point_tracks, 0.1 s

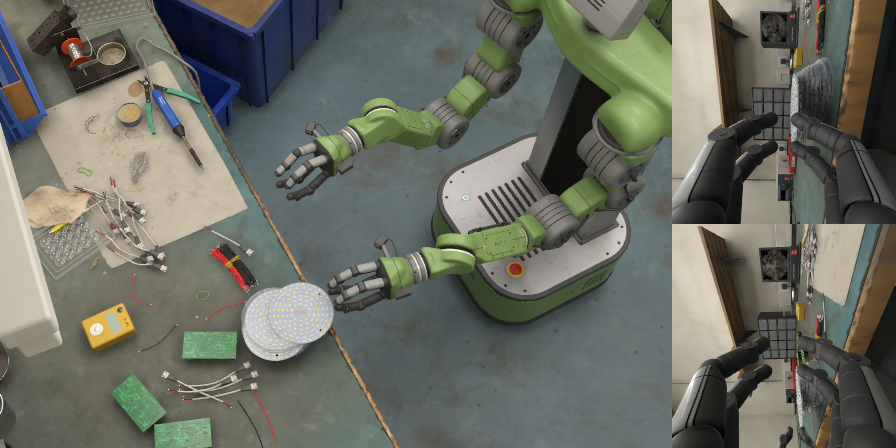R -102 -84 1851, -79 55 -28, 1 46 89, 30, tips 19 -23 147, 18 23 146, -18 23 146, -18 -23 147. L 4 139 1759, -93 32 -17, 0 47 88, 14, tips 18 15 146, 18 -15 146, -18 -15 146, -18 15 146. Camera 2454, 0 -47 -88
0: (331.4, 151.7, 1.885)
1: (284.8, 176.2, 1.829)
2: (286.2, 188.5, 1.873)
3: (0.019, -0.023, 0.147)
4: (0.018, 0.023, 0.146)
5: (-0.018, 0.023, 0.146)
6: (-0.018, -0.023, 0.147)
10: (393.8, 274.4, 1.779)
11: (337.1, 297.7, 1.774)
12: (337.1, 290.8, 1.744)
13: (0.018, 0.015, 0.146)
14: (0.018, -0.015, 0.146)
15: (-0.018, -0.015, 0.146)
16: (-0.018, 0.015, 0.146)

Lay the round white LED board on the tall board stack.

0: (331.4, 151.6, 1.885)
1: (284.9, 176.1, 1.829)
2: (286.2, 188.4, 1.873)
3: (0.019, -0.022, 0.147)
10: (387.3, 276.7, 1.776)
11: (330.6, 300.1, 1.771)
12: (330.5, 293.3, 1.742)
14: (0.018, -0.014, 0.146)
16: (-0.018, 0.014, 0.146)
